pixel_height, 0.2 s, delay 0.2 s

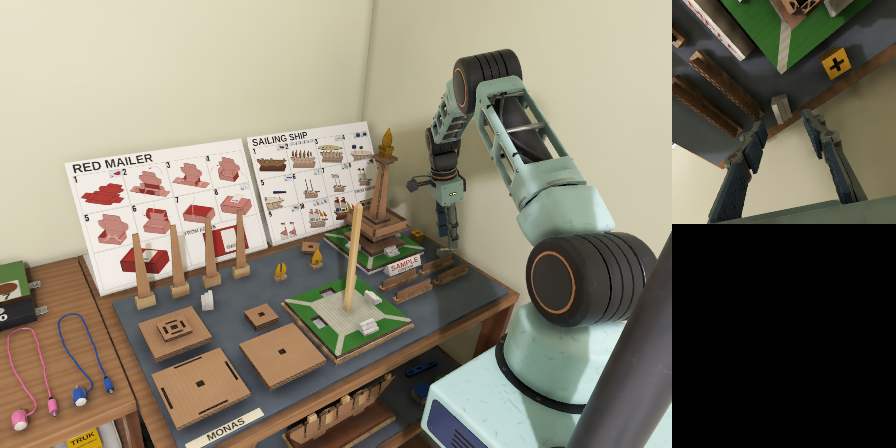R 348 600 1075, 25 97 6, -22 0 98, 52. Base. Camera 674, 4 48 88, 100 -8 0

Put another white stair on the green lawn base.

R446237066500500500489 B500500500
